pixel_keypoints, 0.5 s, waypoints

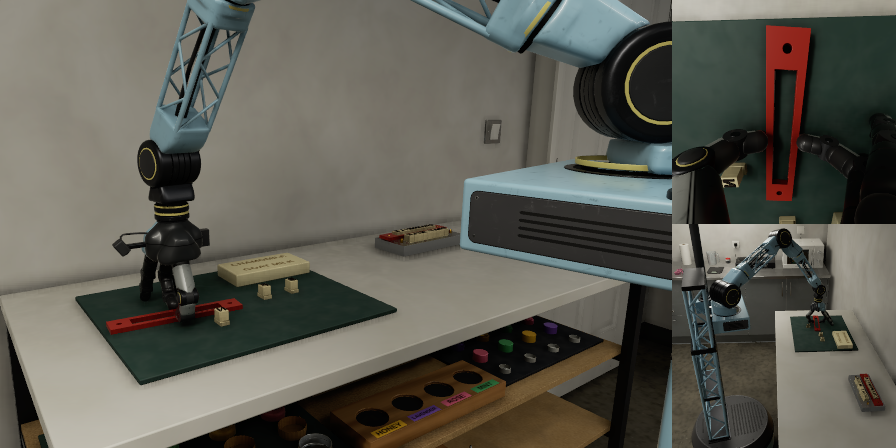R -294 163 998, -1 98 22, -54 -19 82, 34, tips 0 -31 158, 30 113 166, 0 26 160, -30 113 167. Base. Camera 395, 2 -98 -21

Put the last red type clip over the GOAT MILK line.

R338510493344609500338600488t500503499i500488507m500495499r500492505 B500500500
